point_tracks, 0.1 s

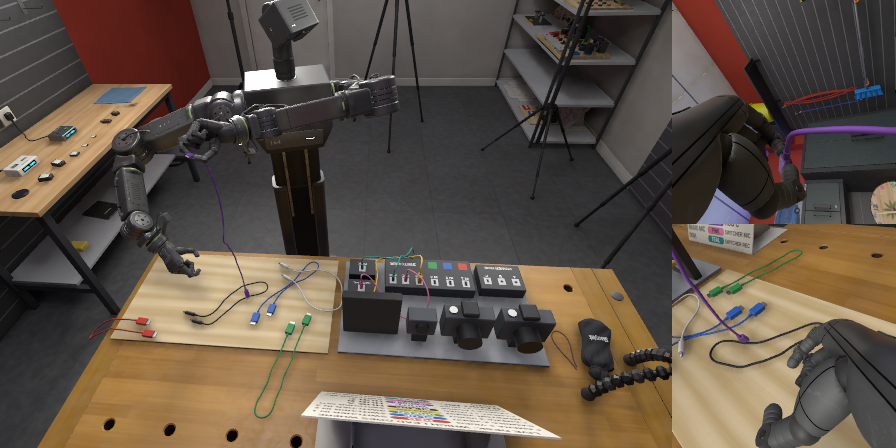R -408 118 1109, 67 23 71, 28 80 -52, 25, tips 14 13 91, 13 65 92, 6 36 62, -9 34 55, -18 32 50. L -321 -146 802, -35 78 -51, 87 47 12, 3, tips 15 -27 91, 15 -48 91, 6 -37 53, -9 -36 47, -18 -36 43. Base. Camera 925, -4 -73 -68
0: (159.0, 255.9, 1.024)
1: (198.6, 256.1, 1.120)
2: (199.9, 268.9, 1.097)
3: (0.014, 0.013, 0.091)
4: (0.013, 0.065, 0.092)
5: (0.006, 0.036, 0.062)
6: (-0.009, 0.034, 0.055)
7: (-0.018, 0.032, 0.050)
10: (216.1, 120.7, 0.864)
11: (192.2, 158.6, 0.804)
12: (182.6, 153.4, 0.801)
13: (0.015, -0.027, 0.091)
14: (0.015, -0.048, 0.091)
15: (0.006, -0.037, 0.053)
16: (-0.009, -0.036, 0.047)
17: (-0.018, -0.036, 0.043)
base: (0.000, 0.000, 0.000)

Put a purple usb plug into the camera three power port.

0: (159.0, 256.0, 1.024)
1: (198.6, 256.2, 1.120)
2: (199.9, 268.9, 1.097)
3: (0.013, 0.014, 0.091)
10: (214.1, 124.8, 0.876)
11: (194.0, 155.7, 0.795)
12: (185.1, 152.9, 0.795)
13: (0.015, -0.038, 0.086)
14: (0.018, -0.037, 0.084)
16: (-0.009, -0.036, 0.046)
